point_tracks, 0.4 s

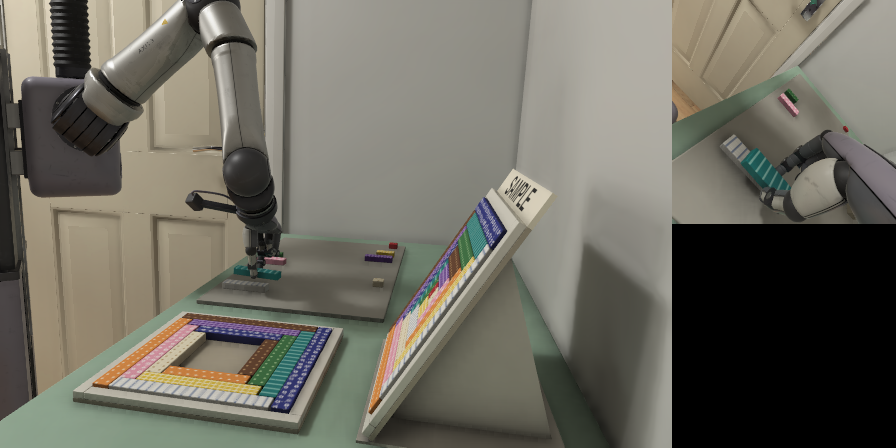R -134 77 899, -8 98 20, 22 -18 96, 8, tips 13 25 104, 13 53 105, 6 37 54, -8 34 49. Base. Camera 302, 3 -98 -19
0: (259.8, 198.9, 0.874)
1: (253.5, 270.3, 0.886)
2: (259.3, 266.0, 0.912)
3: (0.013, 0.025, 0.104)
4: (0.013, 0.053, 0.105)
5: (0.006, 0.037, 0.054)
6: (-0.008, 0.034, 0.049)
base: (0.000, 0.000, 0.000)

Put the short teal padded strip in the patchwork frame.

0: (250.3, 211.1, 0.765)
1: (241.1, 291.2, 0.780)
2: (246.2, 287.2, 0.799)
3: (0.014, 0.033, 0.102)
4: (0.014, 0.044, 0.102)
5: (0.006, 0.037, 0.053)
6: (-0.008, 0.035, 0.048)
